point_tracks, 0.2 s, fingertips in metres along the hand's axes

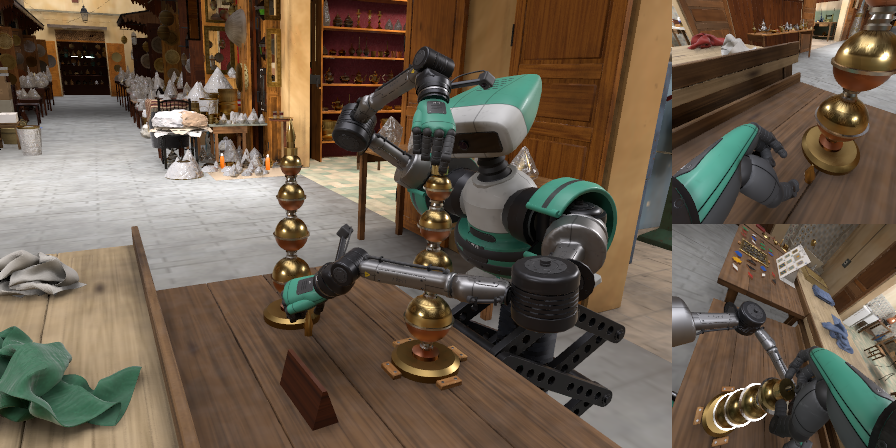R 192 -93 937, -3 96 29, -8 28 -96, 19, tips 16 24 106, 17 70 108, 7 44 65, -10 42 57, -22 40 52. L -67 184 1090, 4 63 78, 100 4 -9, 21, tips 15 -21 125, 15 -72 125, 6 -43 74, -10 -40 66, -21 -39 60. Base. Camera 578, 2 -96 -29
0: (443.8, 106.8, 0.903)
1: (437.0, 170.9, 0.956)
2: (439.4, 174.9, 0.919)
3 thumb: (0.016, 0.024, 0.106)
4 index: (0.017, 0.070, 0.108)
5 middle: (0.007, 0.044, 0.065)
6 ring: (-0.010, 0.042, 0.057)
7 little: (-0.022, 0.040, 0.052)
10: (298.5, 278.1, 0.997)
11: (313.4, 308.8, 1.088)
12: (294.6, 307.8, 1.092)
13 thumb: (0.015, -0.021, 0.125)
14 index: (0.015, -0.072, 0.125)
15 middle: (0.006, -0.043, 0.074)
16 ring: (-0.010, -0.040, 0.066)
17 little: (-0.021, -0.039, 0.060)
base: (0.000, 0.000, 0.000)

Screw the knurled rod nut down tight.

0: (444.0, 107.0, 0.902)
1: (432.8, 171.3, 0.953)
2: (444.2, 175.1, 0.919)
3 thumb: (0.017, 0.024, 0.106)
4 index: (0.017, 0.070, 0.107)
5 middle: (0.007, 0.043, 0.072)
6 ring: (-0.010, 0.041, 0.061)
7 little: (-0.022, 0.039, 0.055)
10: (298.6, 277.9, 0.996)
11: (313.5, 308.6, 1.088)
12: (294.6, 307.6, 1.091)
14 index: (0.015, -0.071, 0.125)
